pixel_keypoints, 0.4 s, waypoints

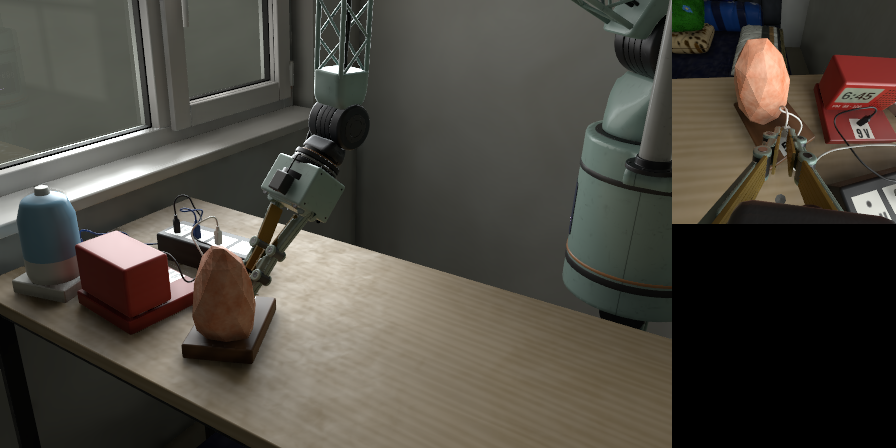R -159 108 1192, -49 87 -9, -66 -31 68, 12. Base. Camera 643, 1 -92 -40

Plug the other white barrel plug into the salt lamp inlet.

R444514505416604507407595504 B500500500
